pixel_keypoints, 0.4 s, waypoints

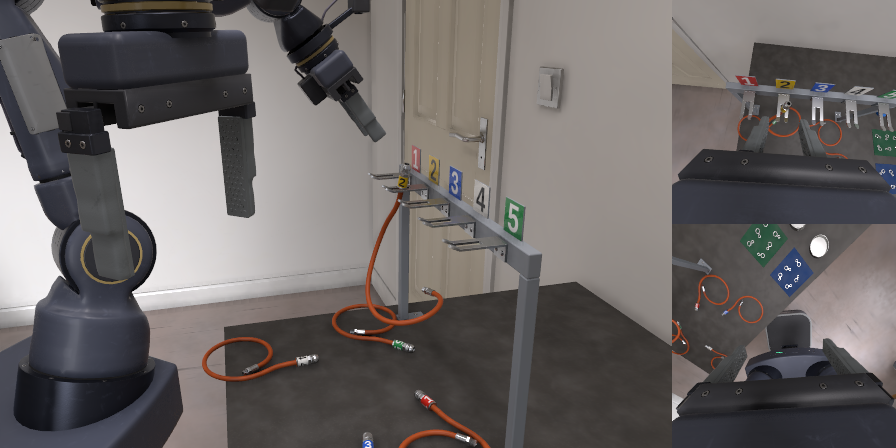R -100 0 365, 3 94 33, -45 31 -84, 110. L 50 -137 789, 59 72 38, 21 32 -93, 42. Camera 525, -3 -94 -33

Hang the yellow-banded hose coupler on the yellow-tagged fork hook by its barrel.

R325215500407460500272552500 L469222482525334483515326484
